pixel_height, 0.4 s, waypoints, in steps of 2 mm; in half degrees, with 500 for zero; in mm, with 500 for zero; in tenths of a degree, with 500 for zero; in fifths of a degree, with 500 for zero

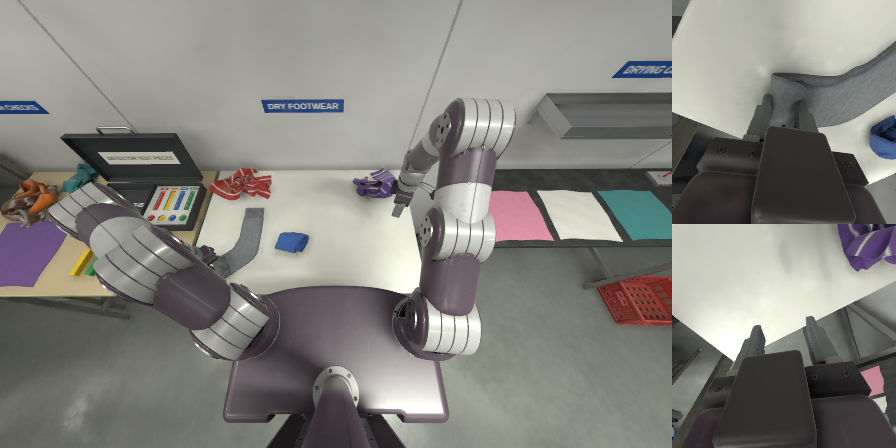R 227 675 462, 0 100 1, 35 -1 94, 60. L -442 810 282, 17 98 12, 79 -21 58, 35. Base. Head 0 60. Camera 1688, 0 87 50, 100 0 0

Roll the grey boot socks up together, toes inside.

R397205507 L218265439503500494482 B500500500
